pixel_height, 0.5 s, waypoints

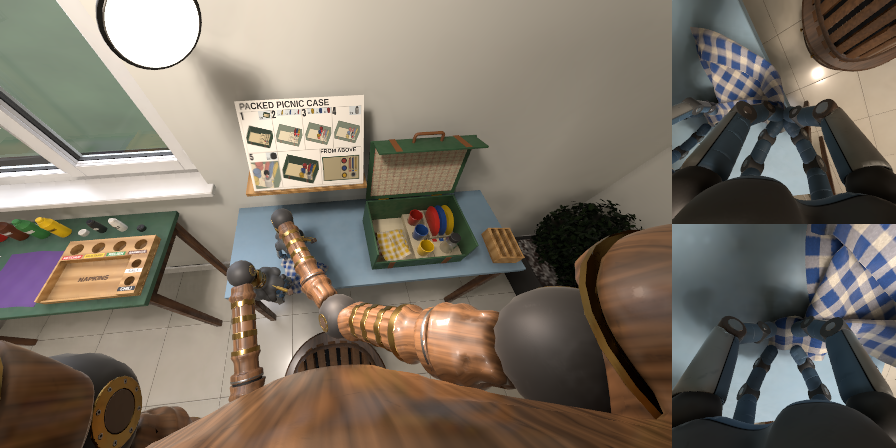R -200 979 465, 0 100 0, -80 0 -60, 35, tips 0 -27 179, 28 0 179, 0 28 179, -27 0 179. L -223 932 273, 23 97 11, 41 1 -91, 2, tips 0 11 174, 11 -1 175, 2 -11 174, -9 1 173. Base. Camera 1006, 0 84 54, 100 0 0

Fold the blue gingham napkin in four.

R293252024500500500500t500500500i501500500m500500500r500500500 L281288074500500500498t500478484i466501472m498532474r531499475 B500500500
